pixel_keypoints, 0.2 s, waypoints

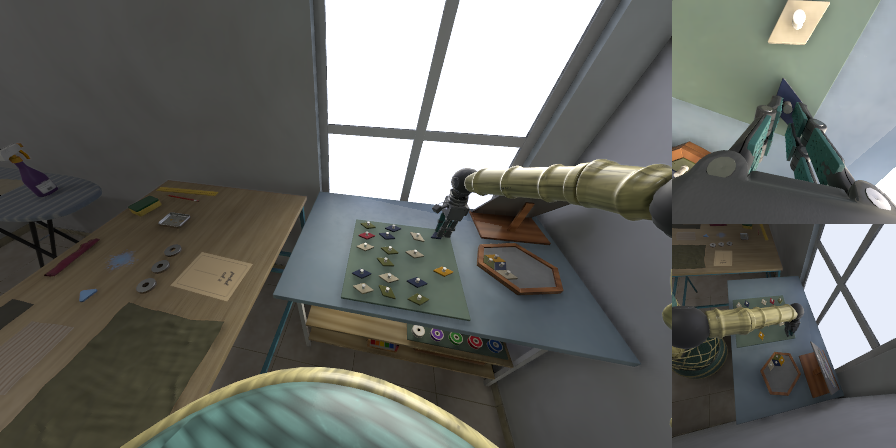R 433 28 912, 0 74 67, 9 -66 74, 17. Camera 670, 0 -75 -67

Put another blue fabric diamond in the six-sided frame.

R616474500606512507606506493
